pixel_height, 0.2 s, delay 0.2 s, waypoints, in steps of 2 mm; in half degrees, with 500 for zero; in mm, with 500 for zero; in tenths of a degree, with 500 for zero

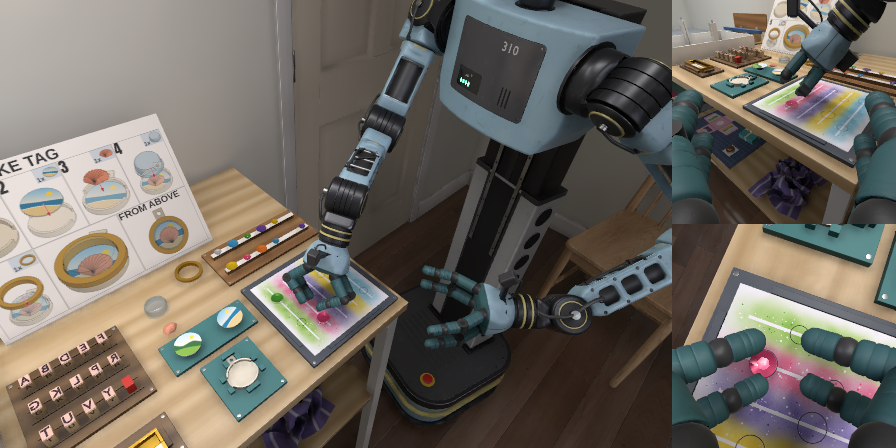R -20 639 478, -26 80 -54, -90 0 43, 20, tips 19 -18 109, 19 18 109, -19 19 109, -19 -19 109. L 189 576 445, -99 7 10, 11 2 99, 112, tips 19 66 131, 19 -66 131, -19 -66 131, -19 66 131. Base. Camera 1500, 3 66 75, 100 -4 0

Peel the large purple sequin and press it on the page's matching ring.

R284269432498522501501t500500500i500499500m500501500r500500500 L430304462500500500500 B500500500
